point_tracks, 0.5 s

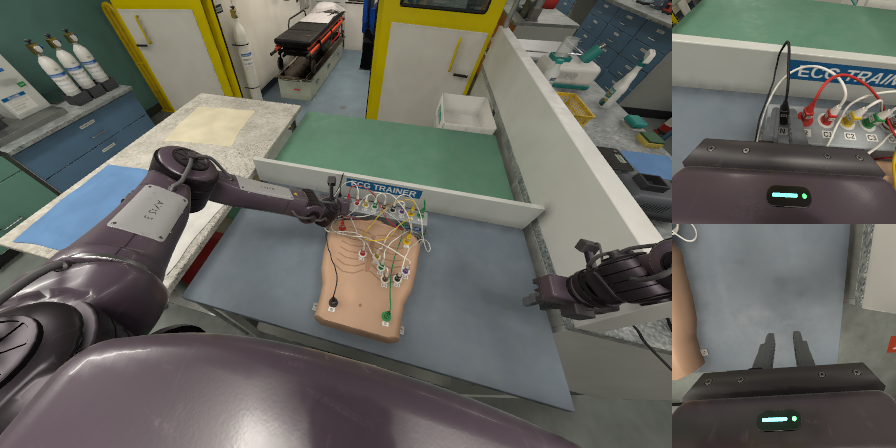R 474 187 529, 3 50 87, 97 20 -15, 26. L 13 -96 851, 21 -31 93, 97 20 -15, 12. Base. Camera 718, 0 -60 -80
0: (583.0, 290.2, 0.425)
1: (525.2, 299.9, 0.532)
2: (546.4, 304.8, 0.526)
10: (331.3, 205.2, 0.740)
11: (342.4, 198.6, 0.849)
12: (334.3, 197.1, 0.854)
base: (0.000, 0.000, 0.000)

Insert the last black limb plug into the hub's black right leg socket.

0: (582.1, 289.1, 0.426)
1: (524.9, 299.1, 0.533)
2: (546.2, 304.0, 0.526)
10: (330.5, 205.6, 0.735)
11: (343.7, 199.9, 0.843)
12: (331.9, 197.6, 0.850)
base: (0.000, 0.000, -0.001)
